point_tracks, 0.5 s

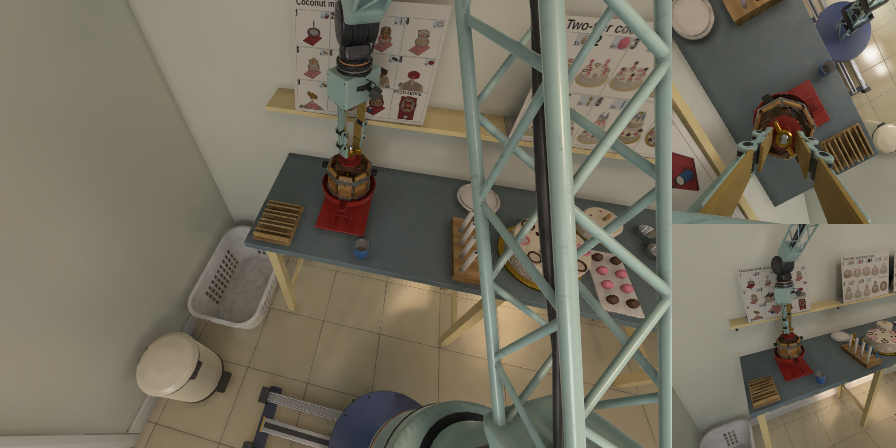R 47 -248 902, 0 59 81, -77 52 -38, 44. Base. Camera 844, 0 -59 -81
0: (351.2, 110.7, 0.805)
1: (357.0, 140.9, 0.914)
2: (342.0, 149.3, 0.890)
base: (0.000, 0.000, 0.000)

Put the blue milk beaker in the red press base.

0: (349.9, 105.5, 0.759)
1: (359.4, 136.4, 0.868)
2: (346.2, 148.0, 0.843)
